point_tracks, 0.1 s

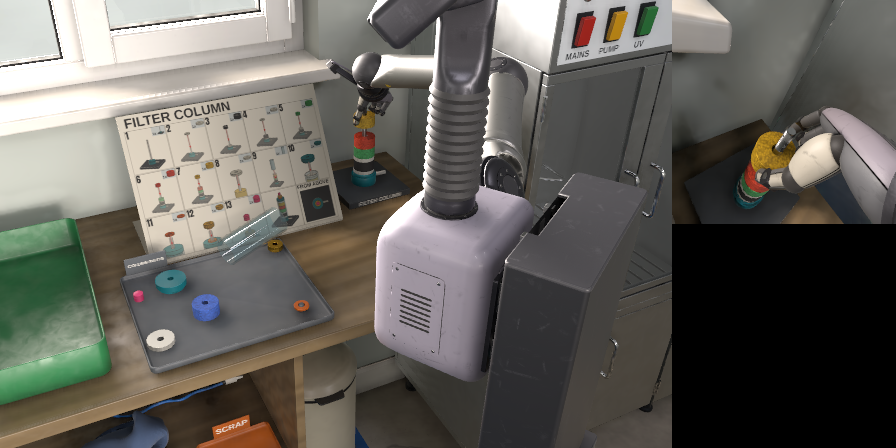R 66 -240 1576, -31 63 71, 64 -41 64, 28, tips 13 11 105, 13 65 105, 5 37 53, -8 36 47. Base. Camera 811, -1 -85 -53
0: (383.6, 74.2, 1.491)
1: (357.7, 119.3, 1.561)
2: (370.8, 112.6, 1.592)
3: (0.013, 0.011, 0.105)
4: (0.013, 0.065, 0.105)
5: (0.005, 0.037, 0.053)
6: (-0.008, 0.036, 0.047)
base: (0.000, 0.000, 0.000)

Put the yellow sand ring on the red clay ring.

0: (383.0, 86.0, 1.503)
1: (359.4, 129.1, 1.579)
2: (368.2, 124.4, 1.599)
3: (0.014, 0.026, 0.103)
4: (0.014, 0.052, 0.103)
